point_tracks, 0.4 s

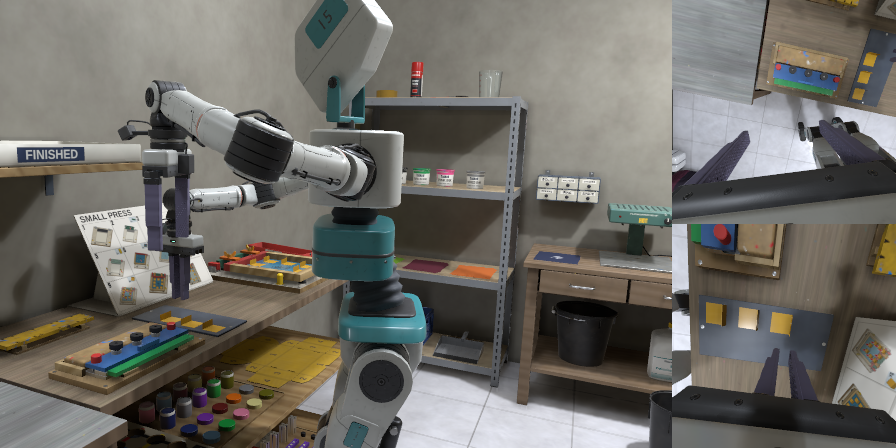R -424 192 1509, -2 99 16, -91 -8 41, 18. L -317 25 1053, -3 99 15, 7 -15 99, 128. Base. Camera 1275, 3 -99 -15
0: (178.4, 250.2, 1.490)
1: (185.1, 294.3, 1.501)
2: (174.0, 292.4, 1.516)
10: (167.6, 173.1, 1.035)
11: (182.1, 229.9, 1.126)
12: (153.1, 243.4, 0.980)
base: (0.000, 0.000, 0.000)

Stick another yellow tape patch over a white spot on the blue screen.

0: (164.2, 260.6, 1.447)
1: (170.6, 305.9, 1.458)
2: (159.2, 303.8, 1.473)
10: (167.6, 173.1, 1.034)
11: (182.1, 229.9, 1.126)
12: (153.2, 243.6, 0.980)
